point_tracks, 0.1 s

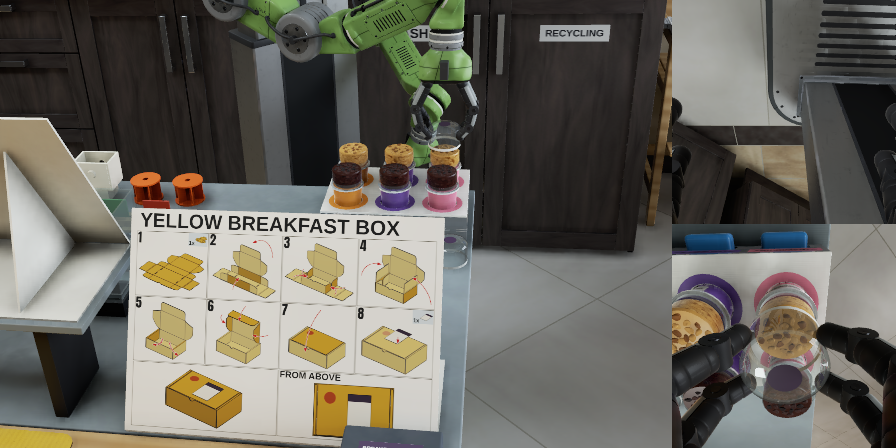R 196 -170 1604, 2 93 37, 99 4 -16, 41, tips 19 -28 146, 18 29 146, -18 29 146, -18 -28 146. L 189 -91 2168, -9 74 66, -82 32 -47, 126, tips 18 74 147, 18 -74 147, -18 -74 147, -18 74 147. Base. Camera 1604, -5 -87 -50
0: (444.6, 63.2, 1.559)
1: (426.3, 128.7, 1.609)
2: (460.0, 129.4, 1.599)
3: (0.019, -0.028, 0.146)
4: (0.018, 0.029, 0.146)
5: (-0.018, 0.029, 0.146)
6: (-0.018, -0.028, 0.146)
10: (419.7, 146.8, 2.088)
11: (388.4, 195.0, 2.134)
12: (435.2, 177.2, 2.202)
13: (0.018, 0.074, 0.147)
14: (0.018, -0.074, 0.147)
15: (-0.018, -0.074, 0.147)
16: (-0.018, 0.074, 0.147)
base: (0.000, 0.000, 0.000)

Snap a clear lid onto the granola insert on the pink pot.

0: (445.0, 66.1, 1.562)
1: (431.4, 131.6, 1.610)
2: (456.8, 131.9, 1.603)
3: (0.019, -0.011, 0.141)
4: (0.018, 0.005, 0.138)
5: (-0.018, 0.005, 0.138)
6: (-0.018, -0.004, 0.138)
10: (419.7, 146.8, 2.089)
11: (388.4, 195.0, 2.134)
12: (435.2, 177.2, 2.202)
